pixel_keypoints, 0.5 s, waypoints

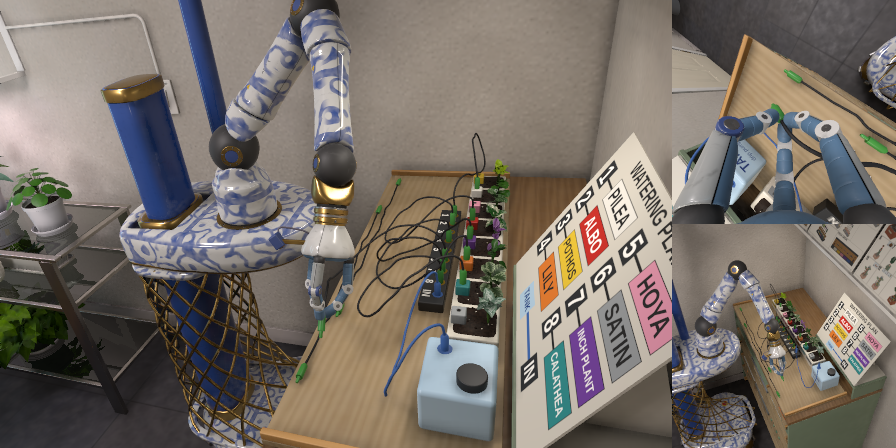R -21 149 838, -8 100 2, 34 0 94, 3, tips 0 -15 147, 6 4 146, -5 4 146. Base. Camera 661, -11 -86 -50

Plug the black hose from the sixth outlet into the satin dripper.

R490521492483626496489621502t500516491i481488487m517489488 B500500500
